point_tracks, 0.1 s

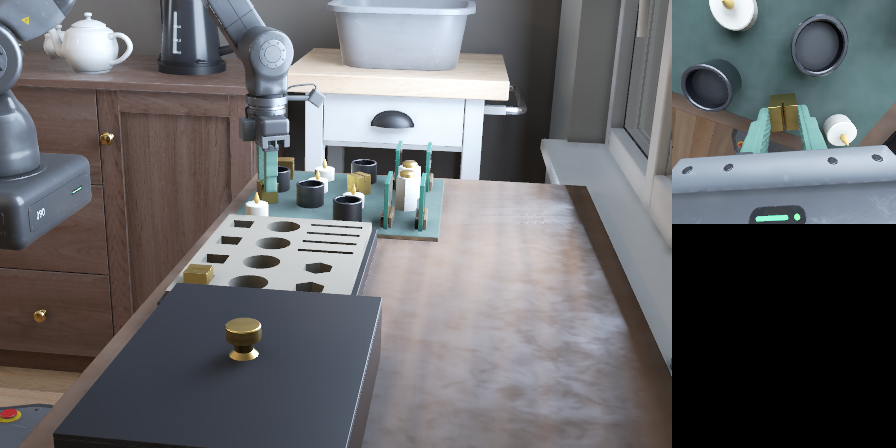R -119 -72 1513, -2 95 32, 35 31 -89, 30. Base. Camera 464, 1 -95 -32
0: (265.6, 112.3, 1.475)
1: (262.1, 177.3, 1.535)
2: (270.1, 184.9, 1.491)
base: (0.000, 0.000, 0.000)

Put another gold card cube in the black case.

0: (264.3, 99.4, 1.461)
1: (261.6, 165.8, 1.520)
2: (268.9, 172.5, 1.479)
